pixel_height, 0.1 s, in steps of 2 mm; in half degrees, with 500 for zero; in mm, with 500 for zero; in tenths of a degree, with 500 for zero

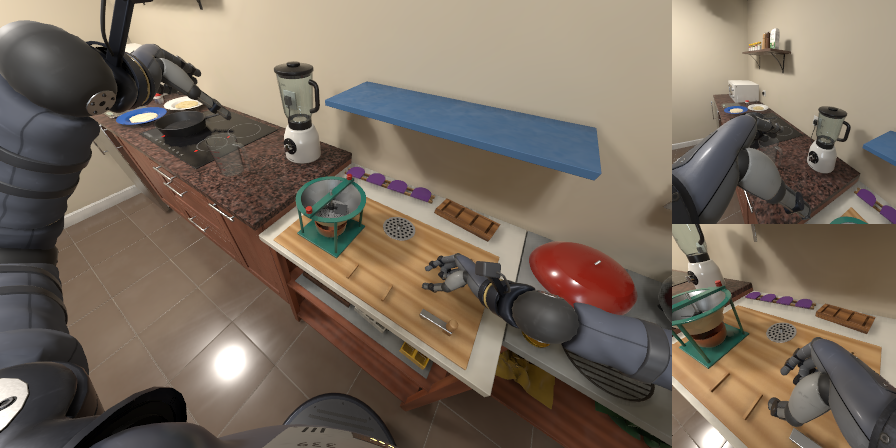R 223 478 278, -59 77 24, 38 0 92, 22, tips 15 21 124, 15 72 125, 7 43 74, -10 40 66, -21 39 60. L -233 133 453, 40 63 66, 62 34 -70, 96, tips 15 12 123, 21 -106 124, 4 -106 125, -13 -107 122, -28 -104 102. Base. Camera 1483, 0 73 69, 100 0 0

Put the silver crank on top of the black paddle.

R447291494500500500501t500499500i500500500m500500500r500500500l500500500 L207092675500500500500 B500500500
